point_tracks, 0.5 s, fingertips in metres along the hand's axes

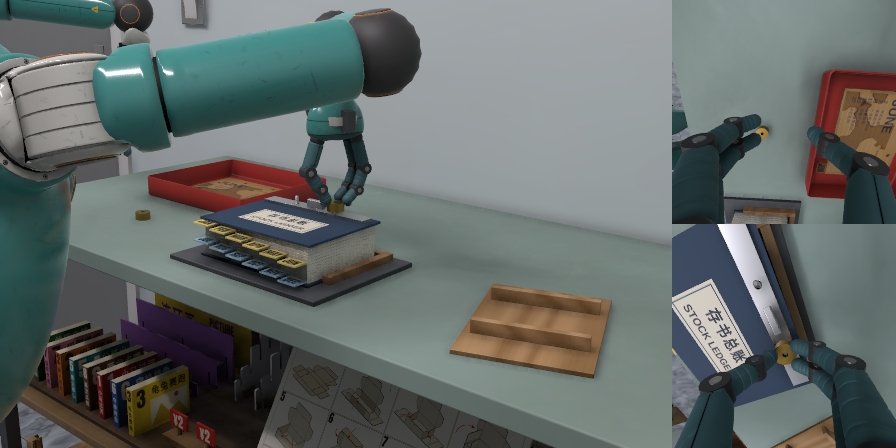R -2 -44 1249, -1 96 28, 85 -14 50, 14, tips 0 -16 145, 12 15 146, -12 15 146. L -364 -147 1524, -2 96 28, 64 -20 74, 50, tips 0 34 145, 12 -33 147, -12 -33 146. Base. Camera 406, 1 -96 -28
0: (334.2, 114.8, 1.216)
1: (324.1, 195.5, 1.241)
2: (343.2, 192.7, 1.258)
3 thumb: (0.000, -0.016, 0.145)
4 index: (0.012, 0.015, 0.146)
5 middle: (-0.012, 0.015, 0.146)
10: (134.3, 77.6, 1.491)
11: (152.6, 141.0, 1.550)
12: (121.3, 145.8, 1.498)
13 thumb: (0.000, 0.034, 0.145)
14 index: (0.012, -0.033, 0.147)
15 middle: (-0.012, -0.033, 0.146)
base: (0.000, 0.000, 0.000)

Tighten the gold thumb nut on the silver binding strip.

0: (334.2, 117.3, 1.219)
1: (327.9, 195.4, 1.257)
2: (338.8, 197.4, 1.247)
3 thumb: (0.000, -0.011, 0.143)
4 index: (0.012, 0.013, 0.145)
5 middle: (-0.012, 0.012, 0.145)
10: (134.6, 77.4, 1.491)
11: (153.0, 140.7, 1.551)
12: (121.5, 145.6, 1.498)
13 thumb: (0.000, 0.035, 0.145)
